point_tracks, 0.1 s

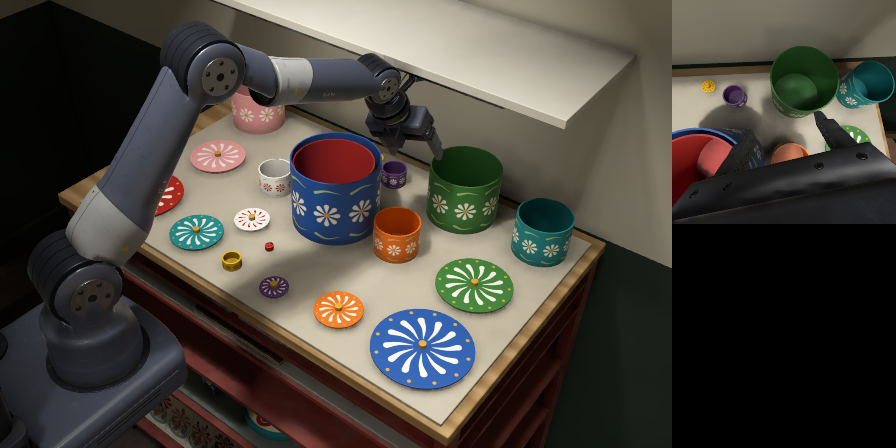R 152 -141 1492, 39 47 79, 86 14 -50, 85. Base. Camera 1038, 0 -77 -64
0: (393.9, 113.2, 1.397)
1: (390.1, 147.0, 1.518)
2: (439.8, 151.9, 1.466)
base: (0.000, 0.000, 0.000)

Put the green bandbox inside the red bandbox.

0: (400.4, 117.3, 1.404)
1: (402.0, 144.8, 1.529)
2: (448.2, 155.0, 1.469)
